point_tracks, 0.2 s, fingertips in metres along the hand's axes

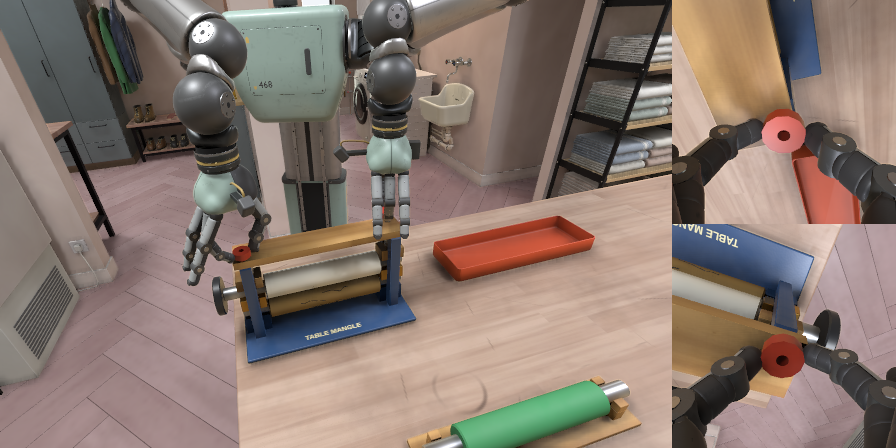R -159 42 582, 5 85 52, -78 36 -51, 25, tips 0 -23 145, 23 87 141, 0 20 146, -23 80 145. L 97 -30 674, 4 85 52, 3 -52 85, 25, tips 0 22 144, 23 -82 144, 0 -21 147, -23 -82 144. Base. Camera 544, -5 -85 -52
0: (223.2, 182.1, 0.519)
1: (251.5, 242.8, 0.594)
2: (226.4, 253.7, 0.571)
3 thumb: (0.000, -0.023, 0.145)
4 index: (0.023, 0.087, 0.141)
5 middle: (0.000, 0.020, 0.146)
6 ring: (-0.023, 0.080, 0.145)
10: (387.7, 147.3, 0.612)
11: (384.5, 202.1, 0.693)
12: (386.8, 213.5, 0.655)
13 thumb: (0.000, 0.022, 0.144)
14 index: (0.023, -0.082, 0.144)
15 middle: (0.000, -0.021, 0.147)
16 ring: (-0.023, -0.082, 0.144)
base: (0.000, 0.000, 0.000)

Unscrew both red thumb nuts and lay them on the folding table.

0: (222.8, 182.2, 0.519)
1: (252.5, 244.7, 0.588)
2: (225.0, 251.8, 0.575)
3 thumb: (0.000, -0.023, 0.144)
5 middle: (0.000, 0.021, 0.146)
10: (387.4, 147.4, 0.611)
11: (387.6, 202.2, 0.692)
12: (383.0, 213.5, 0.656)
13 thumb: (0.000, 0.023, 0.144)
15 middle: (0.000, -0.020, 0.146)
